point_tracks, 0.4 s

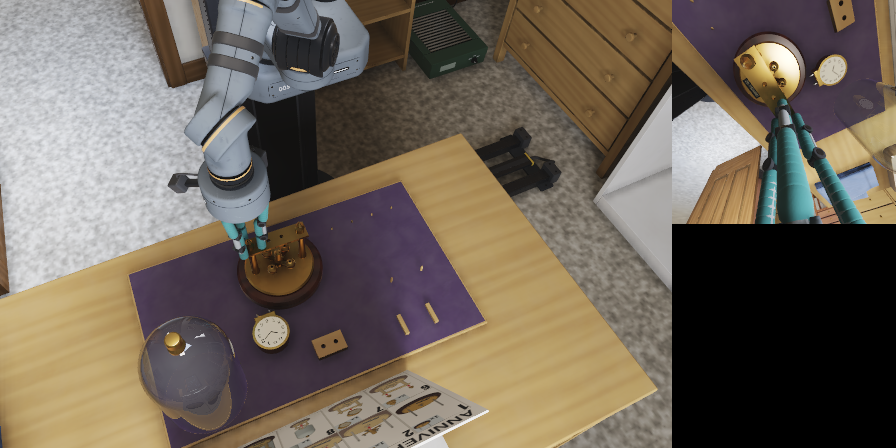R -151 33 969, -1 54 84, 58 69 -44, 26. Base. Camera 975, 0 -54 -84
0: (238.6, 202.8, 0.868)
1: (241.7, 233.1, 0.979)
2: (255.0, 251.5, 0.959)
base: (0.000, 0.000, 0.000)

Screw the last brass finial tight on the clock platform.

0: (238.2, 203.3, 0.868)
1: (245.3, 238.2, 0.973)
2: (251.2, 246.3, 0.965)
